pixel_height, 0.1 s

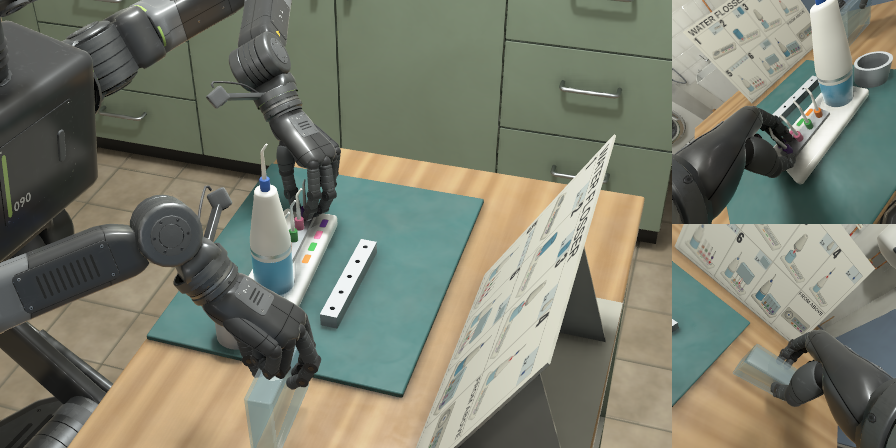R -99 847 862, 0 100 0, 96 0 -28, 28, tips 15 24 124, 24 67 126, 7 67 125, -10 43 56, -22 42 51. L -82 897 1255, -5 98 -20, -74 10 67, 17, tips 15 -31 125, 24 -64 125, 6 -63 126, -10 -40 66, -21 -40 59. Base. Camera 954, -2 60 80, 100 4 0

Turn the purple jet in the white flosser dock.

R277370107500500500485t500515496i499494498m499493497r500499500l500500500 L303205057500500500489t500494500i500505500m500506500r500500500l500500500 B500500500
